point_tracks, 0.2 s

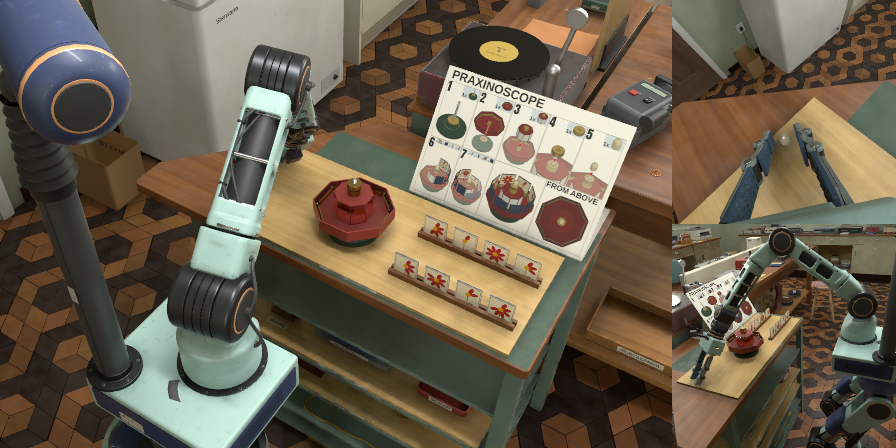R -148 -156 1812, -27 21 94, 89 -31 33, 36. Base. Camera 1996, 0 -71 -70
0: (283.5, 141.9, 1.699)
1: (262.0, 161.0, 1.803)
2: (283.7, 154.3, 1.821)
base: (0.000, 0.000, 0.000)

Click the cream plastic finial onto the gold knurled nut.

0: (283.5, 142.9, 1.701)
1: (262.0, 161.9, 1.804)
2: (283.7, 155.2, 1.823)
